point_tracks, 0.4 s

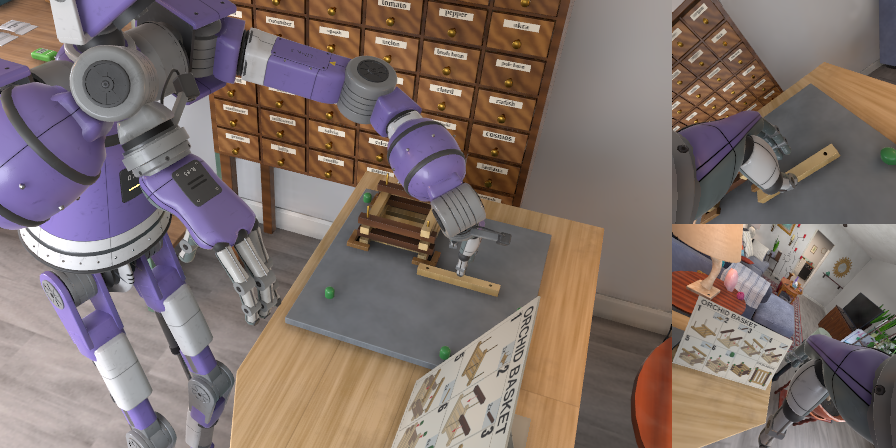R -114 54 715, -2 78 63, 81 39 -45, 96, tips 15 -12 123, 21 106 124, 4 106 125, -13 107 122. L 243 72 1289, -3 78 63, -37 58 -73, 29, tips 15 -24 125, 23 -68 125, 6 -69 125, -10 -40 66. Base. Camera 927, 3 -78 -63
0: (216.1, 180.9, 0.640)
1: (186.7, 252.0, 0.741)
2: (268.1, 298.4, 0.689)
3: (0.015, -0.012, 0.123)
4: (0.021, 0.106, 0.124)
5: (0.004, 0.106, 0.125)
6: (-0.013, 0.107, 0.122)
10: (473.2, 211.2, 1.213)
11: (460.3, 269.3, 1.271)
12: (466.3, 253.2, 1.307)
13: (0.015, -0.024, 0.125)
14: (0.023, -0.068, 0.125)
15: (0.006, -0.069, 0.125)
16: (-0.010, -0.040, 0.066)
base: (0.000, 0.000, 0.000)

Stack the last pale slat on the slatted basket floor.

0: (216.2, 181.3, 0.640)
1: (186.8, 252.3, 0.741)
2: (268.1, 298.7, 0.689)
10: (473.0, 215.2, 1.219)
11: (460.2, 272.9, 1.277)
12: (466.3, 256.7, 1.313)
15: (0.006, -0.069, 0.126)
16: (-0.010, -0.041, 0.066)
